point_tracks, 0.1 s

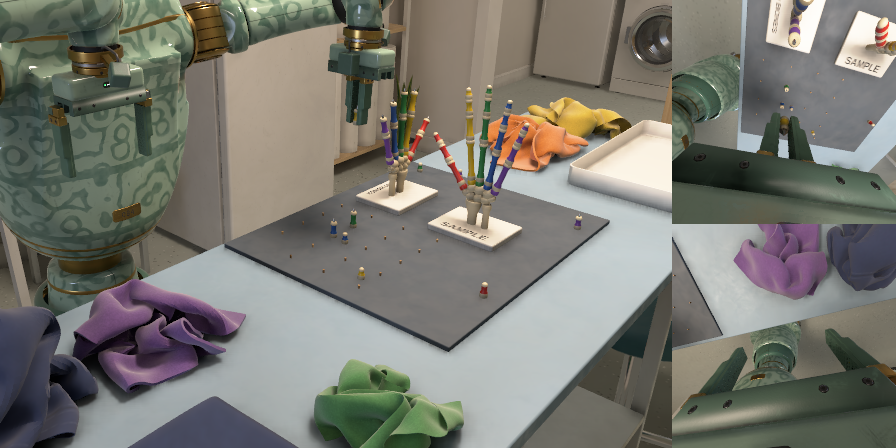R -317 -94 1002, -2 90 43, -66 31 -68, 110. L 37 -190 1275, -7 93 35, 76 28 -59, 13. Base. Camera 1391, 2 -90 -43
0: (96.9, 69.7, 0.951)
1: (146.4, 144.7, 1.047)
2: (64.1, 167.5, 0.958)
10: (361.4, 46.4, 1.233)
11: (363.2, 117.3, 1.266)
12: (349.0, 113.9, 1.285)
base: (0.000, 0.000, 0.000)

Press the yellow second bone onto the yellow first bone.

10: (379.7, 30.7, 1.258)
11: (377.1, 100.0, 1.294)
12: (368.3, 98.0, 1.306)
